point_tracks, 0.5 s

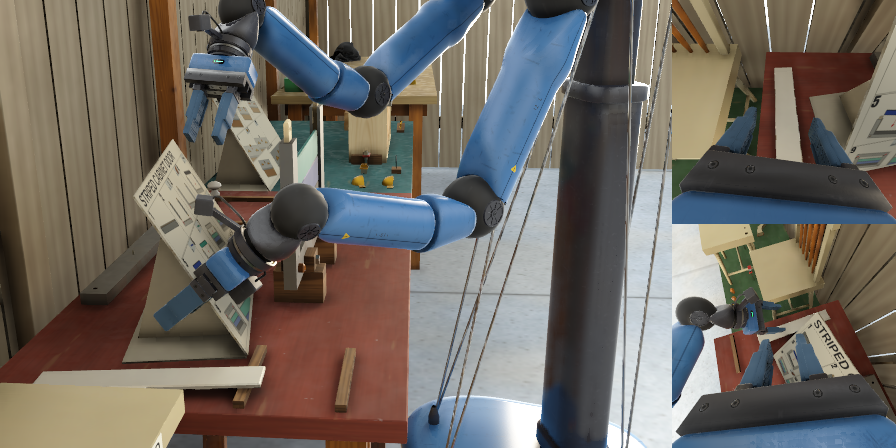R -193 -135 1136, -20 91 -36, -96 -12 23, 34. L -216 117 1065, -75 60 28, 22 -17 96, 73. Base. Camera 555, -1 -95 -30
0: (224.6, 63.4, 1.180)
1: (220.9, 133.1, 1.130)
2: (187.1, 129.7, 1.143)
10: (241.3, 257.3, 1.032)
11: (192.1, 299.1, 1.110)
12: (164.2, 317.8, 1.020)
base: (0.000, 0.000, 0.000)

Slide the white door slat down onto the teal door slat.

0: (224.7, 63.4, 1.180)
1: (221.0, 133.1, 1.130)
2: (187.2, 129.7, 1.142)
10: (216.8, 269.3, 1.053)
11: (170.9, 314.2, 1.127)
12: (153.9, 342.7, 1.038)
